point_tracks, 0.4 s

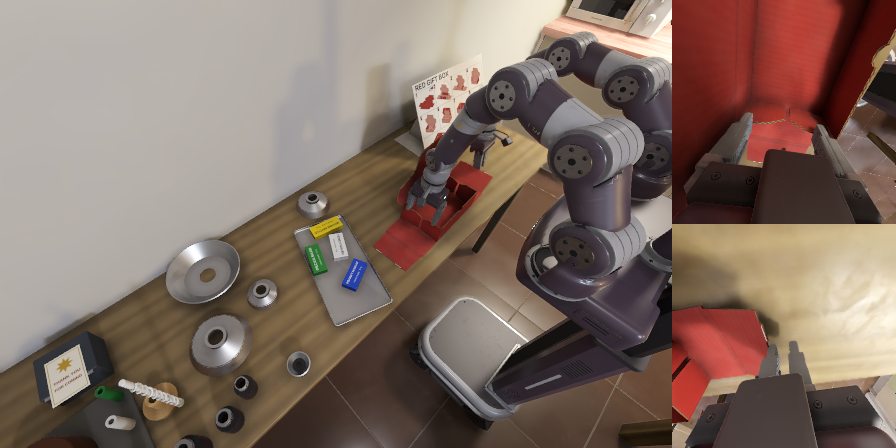R 555 -232 1181, 16 70 69, 70 -57 42, 17. L 279 -36 984, 0 62 79, 73 54 -42, 85. Base. Camera 844, -1 -61 -79
0: (483.4, 135.3, 1.098)
1: (475.5, 165.6, 1.173)
2: (480.3, 160.9, 1.189)
10: (430.6, 185.4, 0.889)
11: (435.5, 220.6, 0.961)
12: (407.8, 203.6, 1.006)
base: (0.000, 0.000, 0.000)

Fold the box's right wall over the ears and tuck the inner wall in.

0: (480.4, 130.2, 1.054)
1: (473.5, 162.5, 1.126)
2: (478.8, 157.7, 1.142)
10: (428.9, 188.2, 0.899)
11: (435.1, 223.2, 0.969)
12: (407.4, 206.4, 1.016)
